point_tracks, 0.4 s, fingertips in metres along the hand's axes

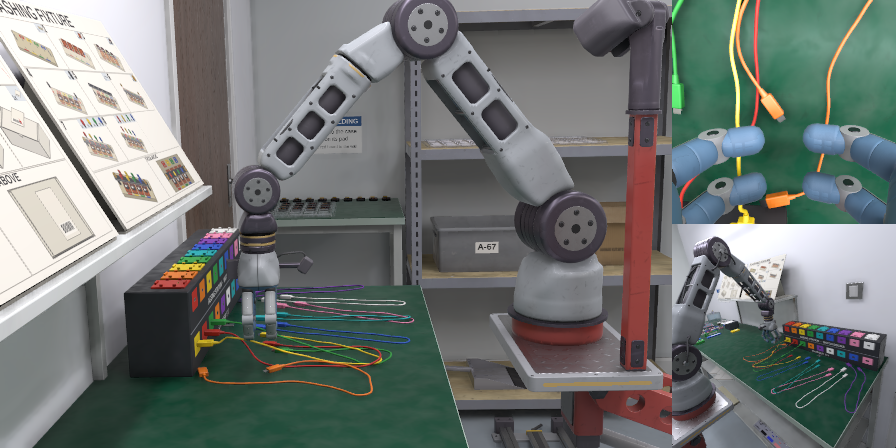R -127 191 1323, 2 99 17, 6 17 -98, 24, tips 18 -20 130, 18 20 131, -18 20 131, -18 -20 131. Base. Camera 476, -2 -99 -17
0: (257.7, 266.4, 1.303)
1: (260.6, 331.6, 1.345)
2: (259.9, 339.6, 1.302)
3 thumb: (0.018, -0.020, 0.130)
4 index: (0.018, 0.020, 0.131)
5 middle: (-0.018, 0.020, 0.131)
6 ring: (-0.018, -0.020, 0.131)
base: (0.000, 0.000, 0.000)

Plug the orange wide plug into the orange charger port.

0: (265.0, 272.3, 1.263)
1: (267.9, 339.6, 1.304)
2: (267.9, 348.0, 1.261)
4 index: (0.018, 0.021, 0.131)
6 ring: (-0.018, -0.020, 0.132)
